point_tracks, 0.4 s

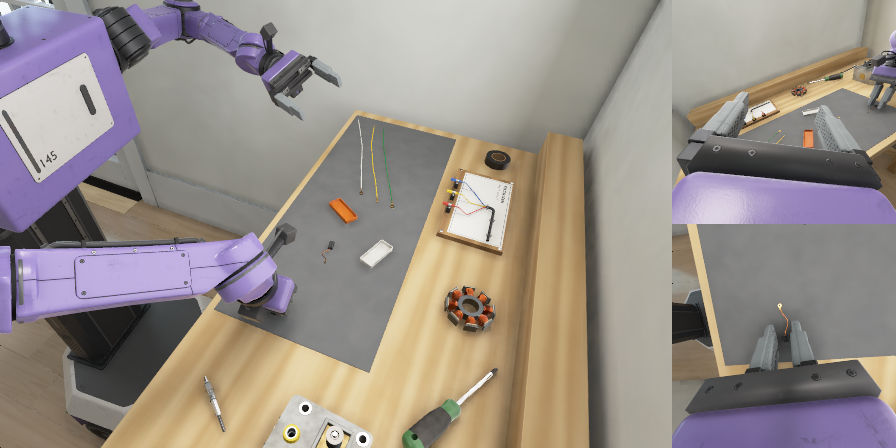R -106 138 717, 8 40 91, 95 25 -19, 22. L -37 -259 835, 69 58 -44, -69 70 -17, 94. Camera 629, 4 -70 -71
0: (256.2, 284.5, 0.607)
1: (263.0, 299.4, 0.721)
2: (285.2, 306.3, 0.712)
10: (279.2, 70.2, 0.888)
11: (296.7, 113.3, 0.825)
12: (336.3, 76.8, 0.845)

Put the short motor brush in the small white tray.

0: (256.2, 284.5, 0.607)
1: (268.7, 301.1, 0.718)
2: (279.4, 304.4, 0.715)
10: (279.1, 70.1, 0.888)
11: (296.7, 113.2, 0.825)
12: (336.2, 76.8, 0.845)
